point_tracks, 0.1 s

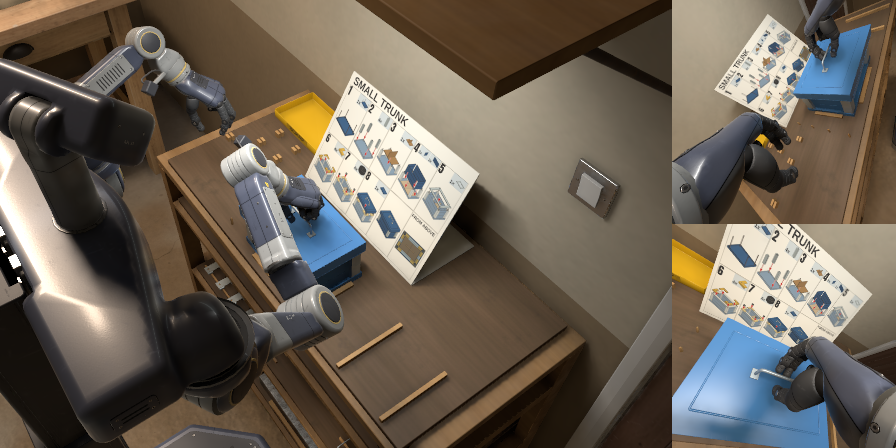R -79 -19 1409, -5 63 78, 91 -29 29, 18, tips 15 31 124, 24 63 125, 6 63 125, -10 41 65, -21 39 58. L -284 -222 1512, 0 66 75, -100 -6 5, 34, tips 15 -22 124, 24 -72 126, 6 -71 125, -10 -40 66, -22 -39 60. Base. Camera 1222, 0 -65 -76
0: (298.3, 175.8, 1.316)
1: (289.9, 216.8, 1.404)
2: (306.2, 211.7, 1.415)
3: (0.015, 0.031, 0.124)
4: (0.024, 0.063, 0.125)
5: (0.006, 0.063, 0.125)
6: (-0.010, 0.041, 0.065)
7: (-0.021, 0.039, 0.058)
10: (202.9, 83.2, 1.421)
11: (199.1, 125.4, 1.513)
12: (222.6, 126.6, 1.510)
13: (0.015, -0.022, 0.124)
14: (0.024, -0.072, 0.126)
15: (0.006, -0.071, 0.125)
16: (-0.010, -0.040, 0.066)
17: (-0.022, -0.039, 0.060)
base: (0.000, 0.000, 0.000)

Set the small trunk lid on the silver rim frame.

0: (297.9, 169.7, 1.297)
1: (288.0, 212.1, 1.384)
2: (307.3, 206.1, 1.397)
3: (0.015, 0.027, 0.124)
4: (0.024, 0.066, 0.125)
5: (0.006, 0.066, 0.125)
6: (-0.010, 0.041, 0.066)
7: (-0.020, 0.039, 0.058)
10: (202.9, 83.2, 1.421)
11: (199.1, 125.4, 1.513)
12: (222.7, 126.6, 1.510)
13: (0.016, -0.022, 0.124)
14: (0.024, -0.072, 0.125)
17: (-0.021, -0.039, 0.060)
